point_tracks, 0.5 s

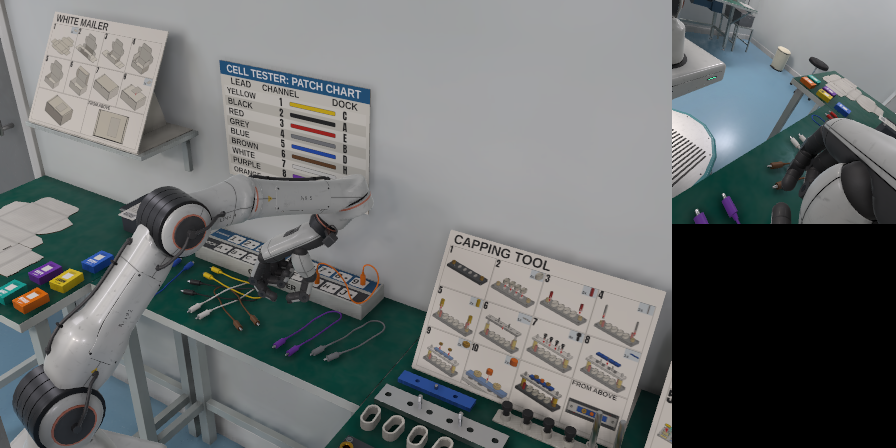R -120 172 1542, -5 93 37, -98 -12 17, 6, tips 24 47 154, 25 87 157, 9 62 105, -14 57 94, -31 56 85. Base. Camera 983, -1 -87 -49
0: (282.5, 251.4, 1.497)
1: (286.9, 301.4, 1.540)
2: (275.4, 299.7, 1.544)
3: (0.024, 0.047, 0.154)
4: (0.025, 0.087, 0.157)
5: (0.009, 0.062, 0.105)
6: (-0.014, 0.057, 0.094)
7: (-0.031, 0.056, 0.085)
base: (0.000, 0.000, 0.000)

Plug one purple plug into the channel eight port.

0: (283.4, 258.7, 1.499)
1: (288.2, 310.7, 1.531)
2: (276.6, 309.3, 1.535)
3: (0.024, 0.046, 0.155)
4: (0.025, 0.087, 0.156)
6: (-0.014, 0.057, 0.093)
7: (-0.030, 0.056, 0.085)
